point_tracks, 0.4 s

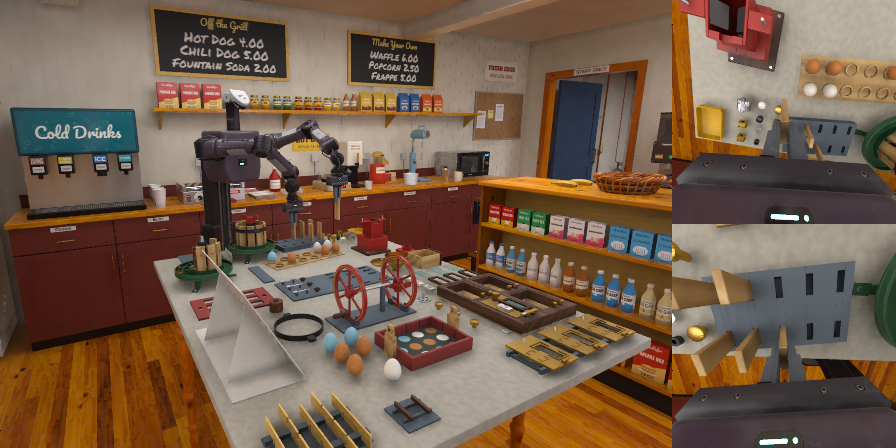R -237 -1 2296, 1 98 22, -80 14 -58, 10. L 6 -135 2190, 0 98 22, -80 13 -58, 10. Base. Camera 621, -1 -98 -22
0: (291.8, 201.5, 2.270)
1: (294.8, 222.4, 2.305)
2: (290.2, 223.1, 2.288)
10: (336.1, 175.0, 2.163)
11: (333.9, 197.9, 2.181)
12: (338.4, 197.4, 2.198)
base: (0.000, 0.000, 0.000)

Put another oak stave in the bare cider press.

0: (291.3, 188.7, 2.254)
1: (293.5, 210.1, 2.286)
2: (290.4, 210.5, 2.275)
10: (336.1, 175.0, 2.164)
11: (334.7, 197.8, 2.184)
12: (337.7, 197.4, 2.195)
